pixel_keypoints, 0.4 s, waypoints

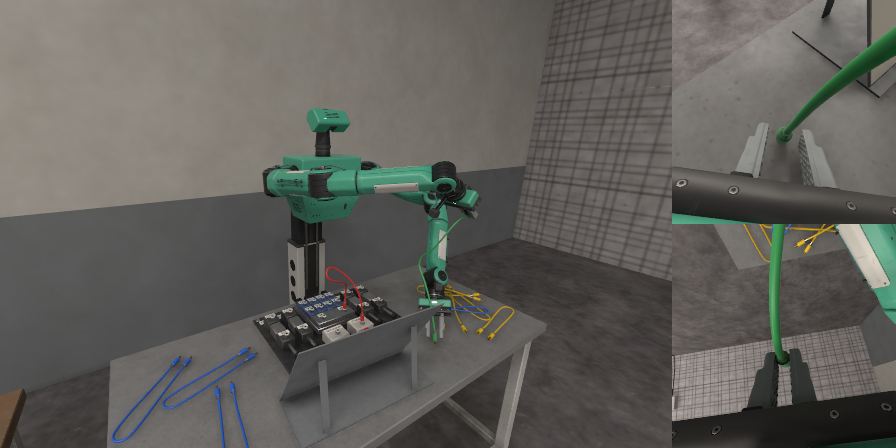R 443 -32 1028, 64 50 59, -55 -24 80, 13. L 342 383 1089, -16 85 -50, -94 2 34, 32. Base. Camera 706, 1 -96 -29

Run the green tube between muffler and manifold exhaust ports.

R618454500636485505631483495 L597612501 B500500500
